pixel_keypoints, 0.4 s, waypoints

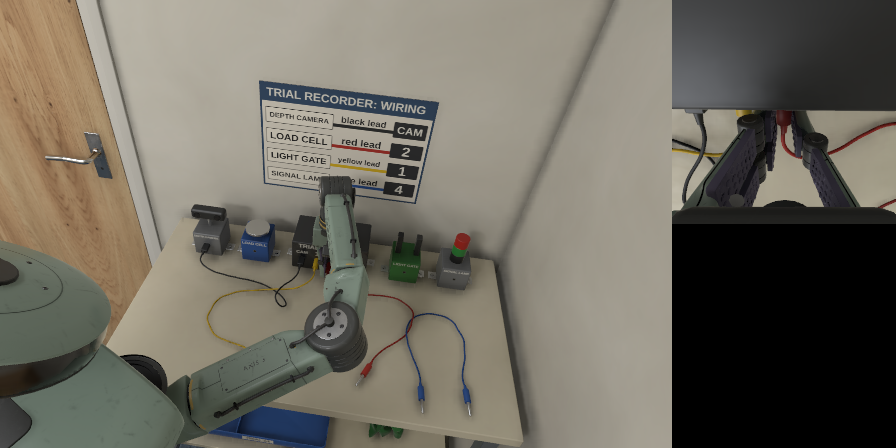R -19 112 1203, -7 75 65, 99 14 -5, 12. Base. Camera 933, 7 -75 -66

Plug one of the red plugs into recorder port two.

R496507508489557509496558509 B500500500
